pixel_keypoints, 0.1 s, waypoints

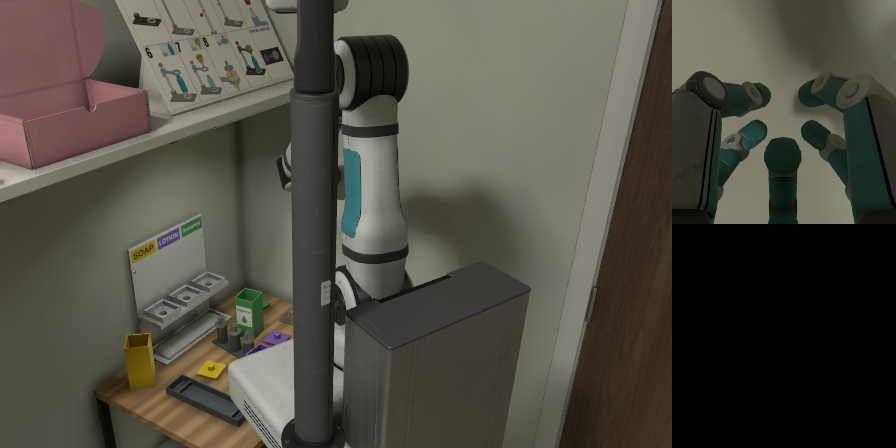R 97 -98 1426, 71 3 70, -70 0 71, 33, tips 0 -30 147, 30 -10 147, 13 18 147, 12 -17 93, -21 -7 147. Camera 1802, 2 -90 -43

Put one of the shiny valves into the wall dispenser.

R504447509549452507530453510i500500500m501501500r500500500l499500500
